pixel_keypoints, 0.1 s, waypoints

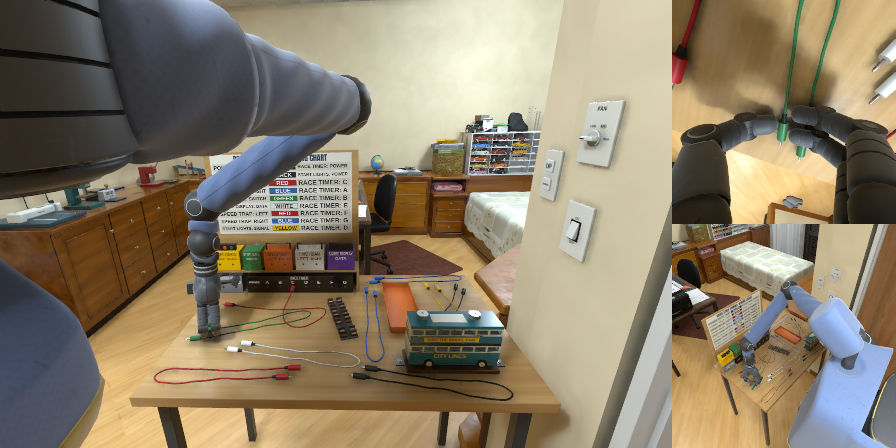R -354 298 879, -5 96 28, 36 28 -89, 14, tips 0 -19 159, 15 18 160, -15 17 159. Base. Camera 556, -2 -95 -31

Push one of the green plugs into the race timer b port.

R372599500375652496375660504t500500500i500500500m500500501 B500501500
